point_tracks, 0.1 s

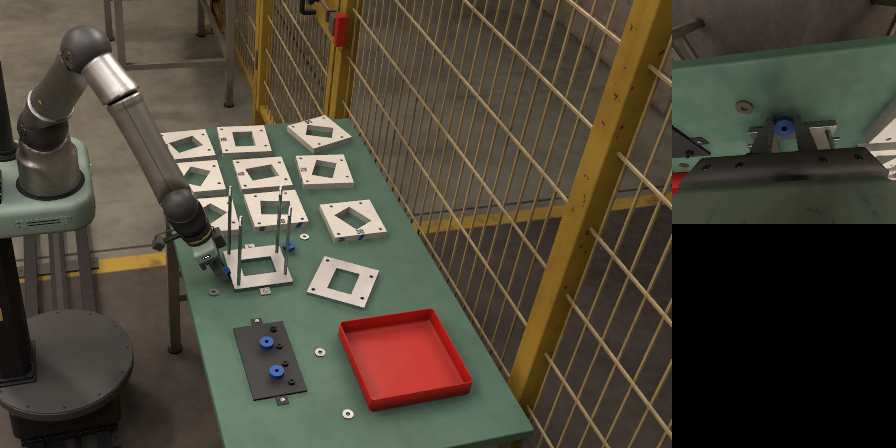R -261 109 1889, 30 68 67, -28 -61 74, 29. Base. Camera 1281, 10 -79 -61
0: (198.7, 235.6, 1.809)
1: (222.3, 277.7, 1.871)
2: (218.5, 263.8, 1.907)
base: (0.000, 0.000, 0.000)

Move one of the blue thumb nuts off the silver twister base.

0: (198.7, 234.2, 1.807)
1: (221.0, 272.4, 1.880)
2: (219.4, 266.6, 1.895)
